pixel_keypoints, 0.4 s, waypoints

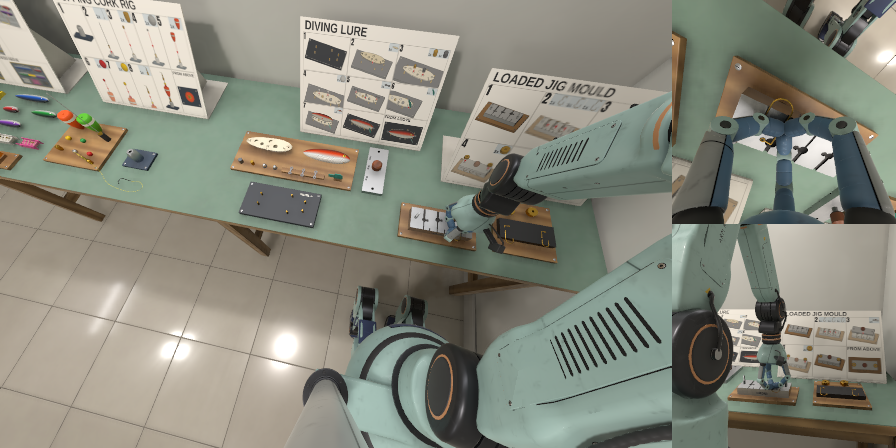R 323 16 624, 0 37 93, -97 -21 8, 0, tips 0 -8 132, 7 4 132, -7 4 132. Base. Camera 624, 0 -36 -93

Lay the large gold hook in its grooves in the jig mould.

R639480500621509499607505501t500492500i507504500m494503500 B500500500
